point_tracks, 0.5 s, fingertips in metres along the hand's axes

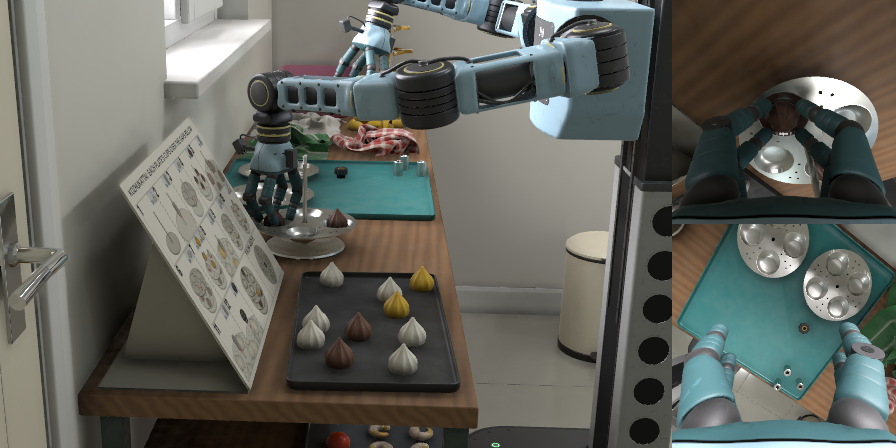R 49 -298 2103, -30 95 11, -53 -26 81, 112, tips 19 -66 131, 19 66 131, -19 66 131, -19 -66 131. L -110 -18 1731, -1 95 30, 60 -23 76, 24, tips 19 20 131, 19 -21 131, -19 -21 131, -19 21 131. Base. Camera 564, 1 -95 -30
0: (374.3, 31.8, 2.089)
1: (374.6, 90.0, 2.049)
2: (341.2, 81.1, 2.156)
3 thumb: (0.019, -0.066, 0.131)
4 index: (0.019, 0.066, 0.131)
5 middle: (-0.019, 0.066, 0.131)
6 ring: (-0.019, -0.066, 0.131)
10: (272.8, 147.0, 1.694)
11: (281.5, 209.9, 1.747)
12: (265.3, 215.6, 1.714)
13 thumb: (0.019, 0.020, 0.131)
14 index: (0.019, -0.021, 0.131)
15 middle: (-0.019, -0.021, 0.131)
16 ring: (-0.019, 0.021, 0.131)
base: (0.000, 0.000, 0.000)

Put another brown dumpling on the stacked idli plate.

0: (374.2, 31.8, 2.089)
1: (374.5, 90.1, 2.049)
2: (341.1, 81.1, 2.155)
3 thumb: (0.019, -0.067, 0.131)
4 index: (0.019, 0.066, 0.132)
10: (272.4, 128.0, 1.684)
11: (281.4, 191.8, 1.737)
12: (264.6, 197.3, 1.702)
14 index: (0.019, -0.022, 0.131)
